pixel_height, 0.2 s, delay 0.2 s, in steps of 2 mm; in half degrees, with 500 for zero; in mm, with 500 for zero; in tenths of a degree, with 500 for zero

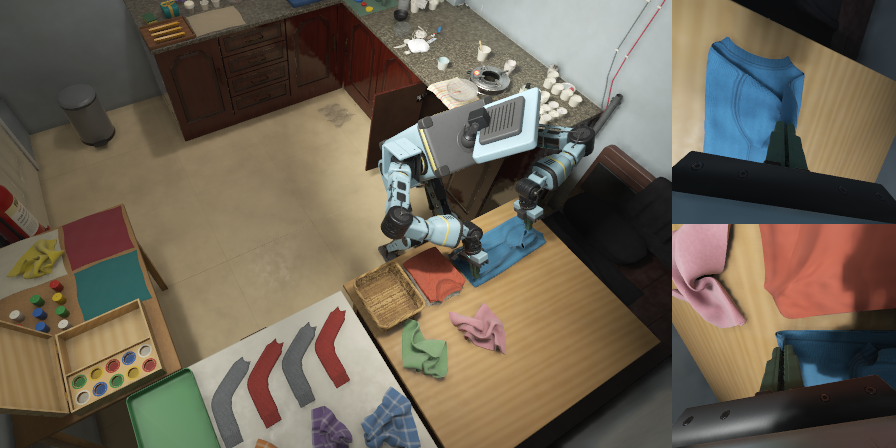R 608 1551 818, 28 86 -43, -46 51 73, 4. L 853 1494 1020, 32 92 -23, 44 -36 -82, 2. Base. Camera 2361, 2 83 56, 100 -3 0

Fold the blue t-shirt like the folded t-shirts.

R472273399489500493502 L519224418496505490502 B500500500
